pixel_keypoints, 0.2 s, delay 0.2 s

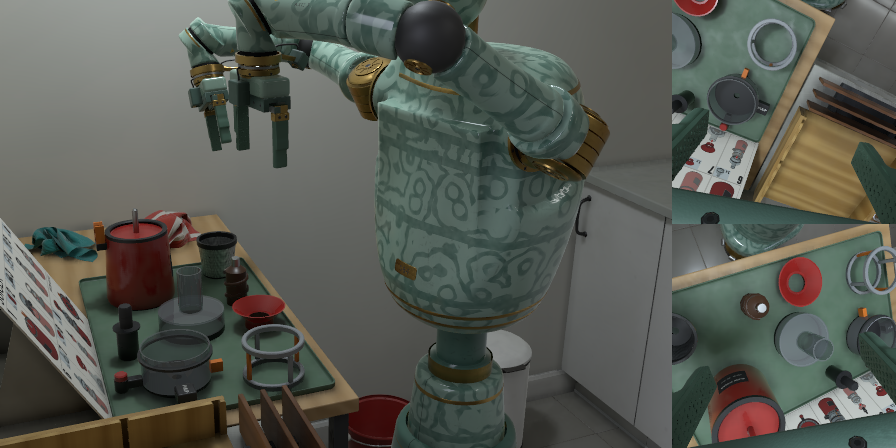R -235 -169 1694, 19 98 1, 29 -4 -96, 110. L -117 -114 1297, -1 94 35, 55 29 -78, 110. Base. Camera 775, 1 -94 -35

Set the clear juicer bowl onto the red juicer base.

R367308458372402463389394463 L422275500 B500500500
